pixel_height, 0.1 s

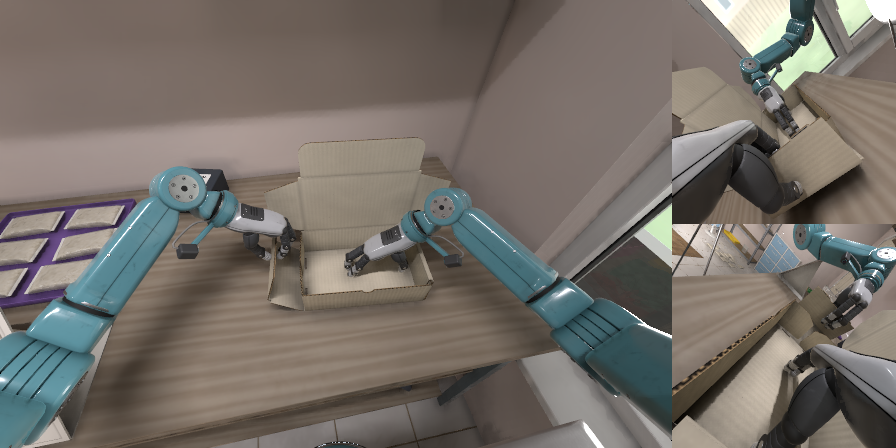R 92 543 353, -3 100 6, -100 -3 -6, 96, tips 15 -12 122, 21 106 124, 4 107 125. L -120 468 344, 10 99 3, -97 11 -22, 11, tips 16 -26 123, 21 -51 123, 4 -54 124. Base. Head -11 48. Camera 557, 0 74 67, 100 0 0

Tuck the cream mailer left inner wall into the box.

R376272002498501499493t502505501i500499501m499494501 L275253083504500484537t499520501i500477502m500478501 B500500500 E500500
